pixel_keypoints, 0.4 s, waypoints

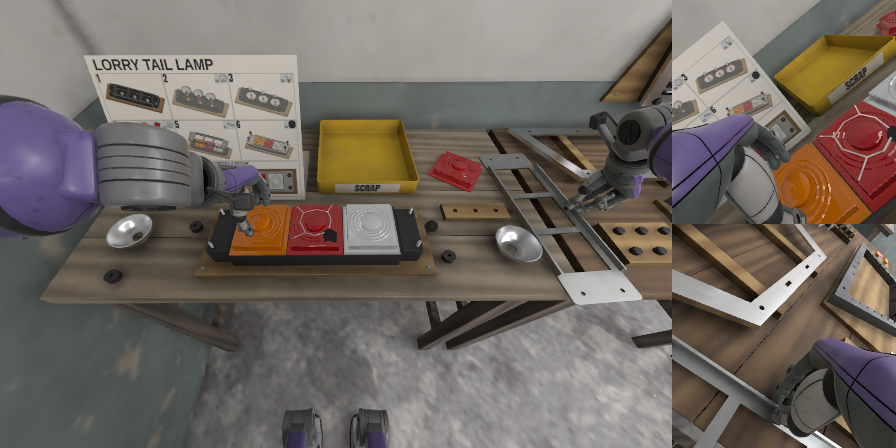R 568 -43 572, -28 60 75, 96 11 26, 0, tips 15 38 124, 23 52 124, 6 52 125, -10 43 56. L -149 -18 442, 0 59 81, -11 80 -58, 55, tips 15 -12 124, 24 -82 125, 7 -82 125, -10 -40 66. Base. Head 0 54. Camera 435, 0 -58 -81

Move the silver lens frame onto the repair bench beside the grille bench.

R796414498732471496740473499t500497500i500503500m500503500r500500500 L401422549415520537428469540t500500500i500500500r500500499 B500500500 E500499
